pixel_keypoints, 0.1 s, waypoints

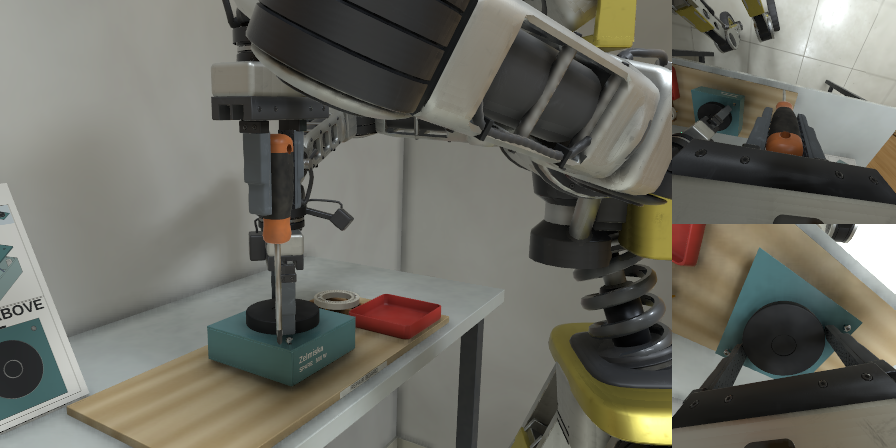R -76 123 849, -1 98 19, 18 19 -96, 110. L -57 -24 561, 0 98 19, -56 16 -81, 33. Base. Camera 368, 0 -98 -19

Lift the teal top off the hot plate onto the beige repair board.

R445503499443608487450646513 L436264501424465508453456494 B500500500
